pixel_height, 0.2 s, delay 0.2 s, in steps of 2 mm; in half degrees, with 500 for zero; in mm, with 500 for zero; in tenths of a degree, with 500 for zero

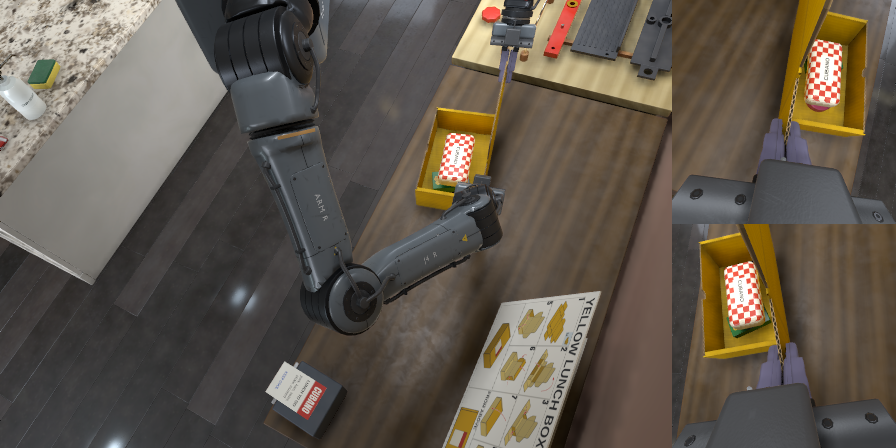R 145 1030 581, 18 79 59, 96 0 -29, 6. L 241 1030 896, -18 78 -59, -96 0 29, 6. Base. Camera 2015, -15 88 45, 99 17 0

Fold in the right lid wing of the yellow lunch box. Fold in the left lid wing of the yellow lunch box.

R475190493500528500494 L500076493500473500494 B500500500
